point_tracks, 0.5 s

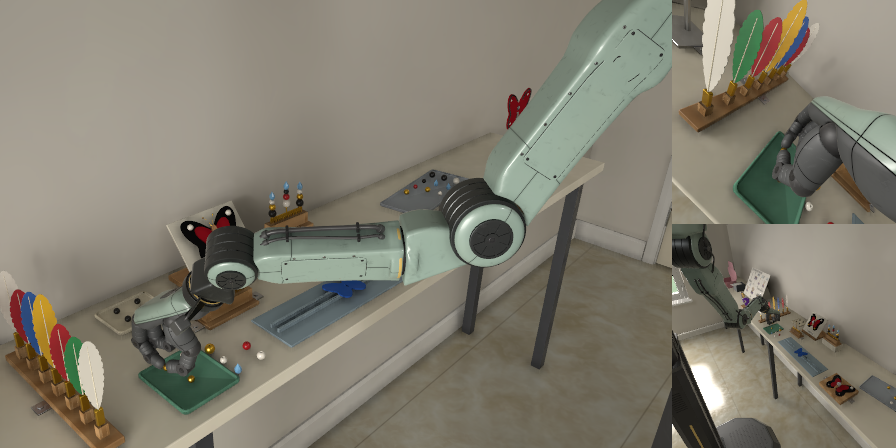R -265 228 1005, -3 89 45, -87 -25 43, 0, tips 23 43 128, 24 68 131, 8 53 81, -13 49 73. Base. Camera 694, 3 -89 -45
0: (159.9, 304.0, 0.952)
1: (171.5, 369.9, 1.001)
2: (161.9, 365.6, 1.010)
3: (0.023, 0.043, 0.128)
4: (0.024, 0.068, 0.131)
5: (0.008, 0.053, 0.081)
6: (-0.013, 0.049, 0.073)
base: (0.000, 0.000, 0.000)

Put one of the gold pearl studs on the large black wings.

0: (208.9, 261.0, 0.989)
1: (218.2, 326.6, 1.039)
2: (208.4, 323.0, 1.047)
3: (0.023, 0.046, 0.127)
4: (0.024, 0.066, 0.130)
5: (0.008, 0.052, 0.082)
